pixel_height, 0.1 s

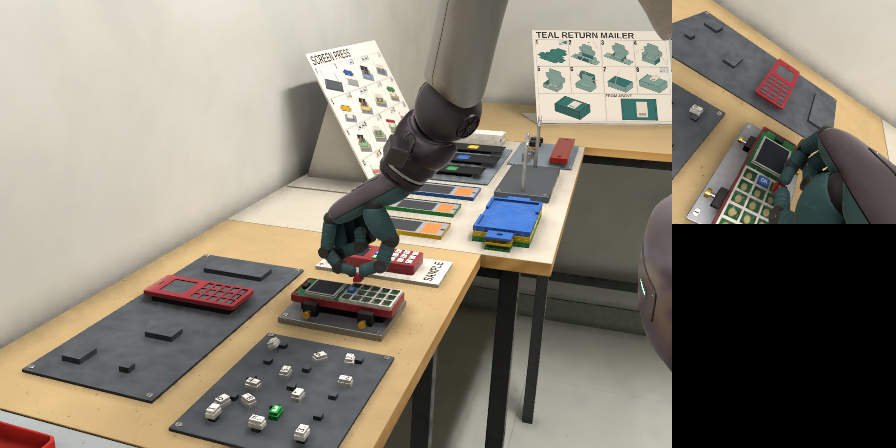R 30 346 831, 5 99 -12, -91 9 40, 0, tips 18 35 107, 19 54 108, 7 45 62, -10 43 56, -22 42 51. Base. Camera 385, 0 31 95, 100 -1 0

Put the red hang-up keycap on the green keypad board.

R356278038505499498501t501505498i501495497m500499501r500500500l501499501
